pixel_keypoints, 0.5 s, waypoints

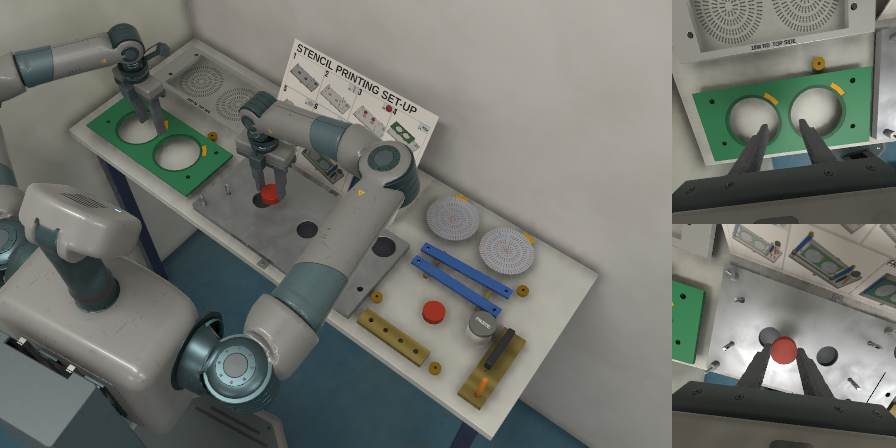R -155 -82 1571, 0 57 82, 88 39 -27, 47. L -472 -258 1686, 0 56 83, 78 52 -35, 56. Base. Camera 1339, 0 -56 -83

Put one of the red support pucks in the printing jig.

R420402524415442522436456524 L305298500327359500307339500 B500501500
